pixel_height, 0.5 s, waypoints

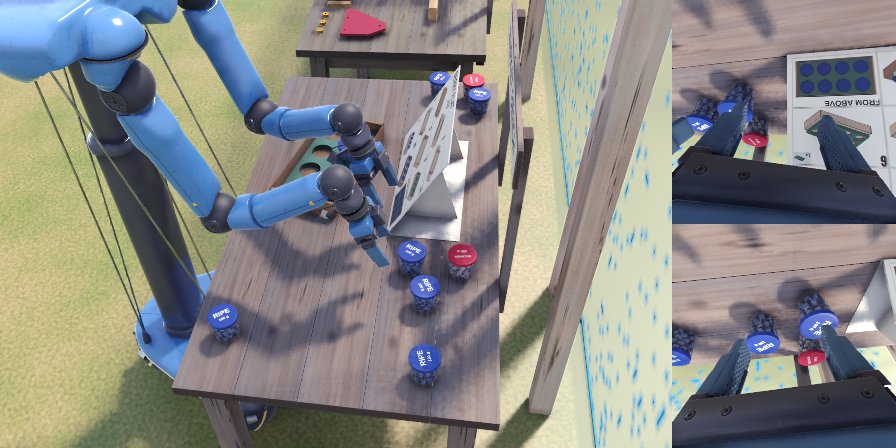R 30 1154 1066, 42 91 -2, 5 -1 100, 83. L 44 1153 1249, 37 91 -19, 46 -1 89, 82. Base. Camera 1304, -5 71 70, 100 7 0

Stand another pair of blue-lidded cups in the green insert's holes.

R409300149499508499503 L402216150500515500503 B500500500
